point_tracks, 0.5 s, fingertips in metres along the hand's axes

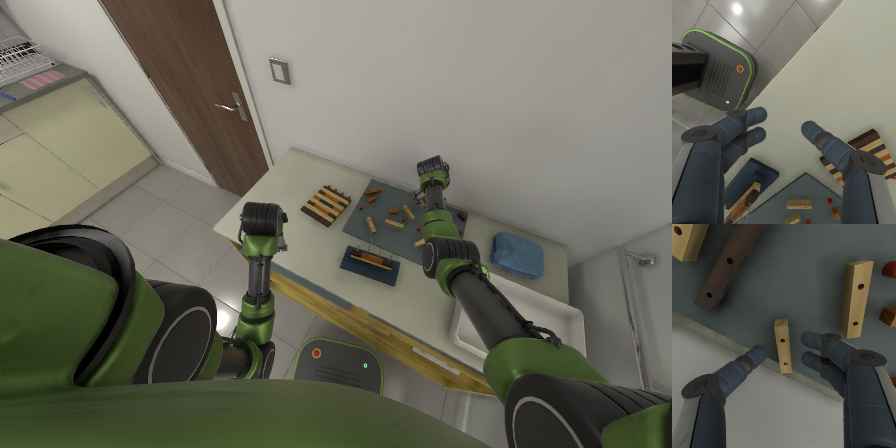R 377 -108 958, -3 39 92, -97 21 -12, 34, tips 0 -26 146, 12 25 146, -12 25 146. L -182 51 735, 0 54 84, -19 -83 53, 35, tips 0 27 146, 12 -25 147, -12 -26 147. Base. Camera 800, 0 -54 -84
0: (435.7, 181.8, 0.848)
1: (428.9, 196.5, 0.962)
2: (417.4, 198.9, 0.955)
3 thumb: (0.000, -0.026, 0.146)
4 index: (0.012, 0.025, 0.146)
5 middle: (-0.012, 0.025, 0.146)
10: (271.0, 218.0, 0.635)
11: (279.2, 231.5, 0.750)
12: (280.1, 245.9, 0.721)
13 thumb: (0.000, 0.027, 0.146)
14 index: (0.012, -0.025, 0.147)
15 middle: (-0.012, -0.026, 0.147)
base: (0.000, 0.000, 0.000)

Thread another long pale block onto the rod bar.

0: (433.6, 187.0, 0.869)
1: (425.0, 200.9, 0.982)
2: (417.5, 202.5, 0.977)
3 thumb: (0.000, -0.016, 0.146)
4 index: (0.012, 0.015, 0.146)
5 middle: (-0.012, 0.017, 0.146)
10: (271.0, 217.9, 0.635)
11: (279.3, 231.4, 0.750)
12: (280.2, 245.9, 0.721)
